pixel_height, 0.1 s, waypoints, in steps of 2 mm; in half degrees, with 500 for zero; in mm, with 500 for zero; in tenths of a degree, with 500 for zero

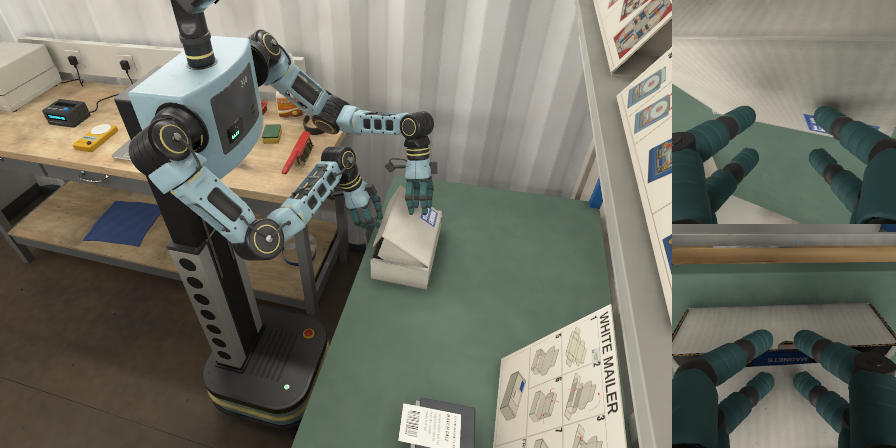R 50 871 967, 38 92 -4, 28 -8 96, 14, tips 19 -15 131, 19 15 131, -19 15 131, -19 -16 131. L 182 831 969, 4 91 -41, 35 37 86, 41, tips 19 29 131, 19 -28 131, -19 -28 131, -19 28 131. Base. Camera 1846, -4 67 74, 100 6 0

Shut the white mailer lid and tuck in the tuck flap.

R376220484500499499500t500500500i500500500m500500500r500500500 L418206506499500499503t500502500i500500500m500500500r500501500 B500500499
